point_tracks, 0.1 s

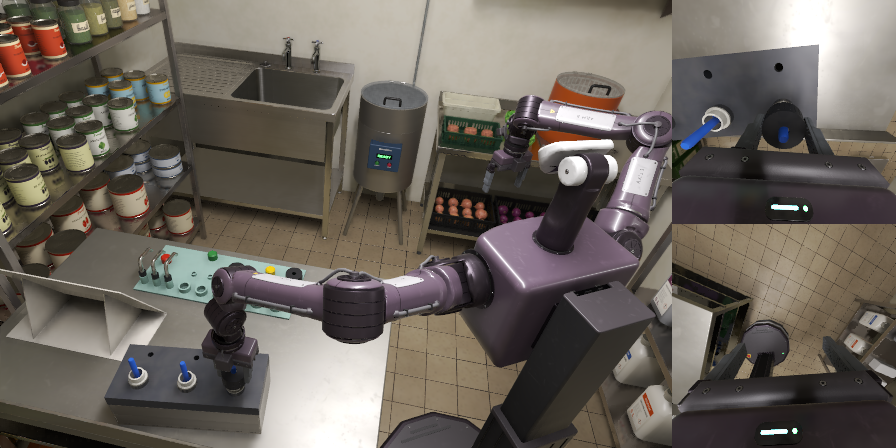R 527 -122 1397, -6 78 63, 95 -16 28, 110. L -234 344 1014, -5 78 62, 97 18 -14, 55. Base. Camera 1109, 6 -77 -63
0: (512.9, 151.2, 1.321)
1: (483.7, 187.2, 1.379)
2: (518.2, 181.7, 1.415)
10: (228.5, 340.6, 0.939)
11: (248.9, 376.3, 1.009)
12: (218.2, 368.9, 1.019)
base: (0.000, 0.000, 0.000)

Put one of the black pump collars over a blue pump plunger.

0: (512.8, 151.2, 1.321)
1: (483.5, 187.2, 1.379)
2: (518.1, 181.7, 1.415)
10: (228.9, 345.4, 0.949)
11: (248.0, 380.2, 1.019)
12: (219.6, 373.2, 1.029)
